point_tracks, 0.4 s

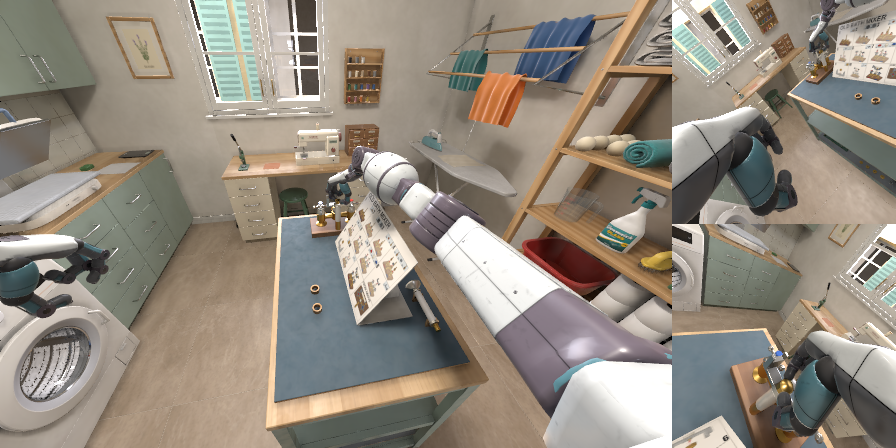R 11 -100 1015, 0 81 59, -75 -39 54, 10, tips 24 36 134, 26 78 135, 9 55 93. L -496 133 436, 0 81 58, -12 58 -80, 17, tips 24 -32 133, 25 -85 135, 8 -54 93. Base. Camera 707, 0 -81 -59
0: (337.6, 176.4, 0.944)
1: (340.0, 202.2, 1.007)
2: (335.1, 199.9, 1.023)
3: (0.024, 0.036, 0.134)
4: (0.026, 0.078, 0.135)
5: (0.009, 0.055, 0.093)
10: (31.1, 244.7, 0.366)
11: (70.0, 299.3, 0.421)
12: (89.7, 283.7, 0.451)
13: (0.024, -0.032, 0.133)
14: (0.025, -0.085, 0.135)
15: (0.008, -0.054, 0.093)
base: (0.000, 0.000, 0.000)

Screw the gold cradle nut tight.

0: (337.9, 176.5, 0.944)
1: (338.8, 202.2, 1.008)
2: (336.8, 200.2, 1.022)
3: (0.025, 0.046, 0.128)
4: (0.028, 0.067, 0.129)
5: (0.009, 0.054, 0.088)
10: (31.4, 244.4, 0.366)
11: (70.1, 299.1, 0.421)
12: (90.0, 283.3, 0.451)
13: (0.024, -0.033, 0.133)
15: (0.009, -0.054, 0.092)
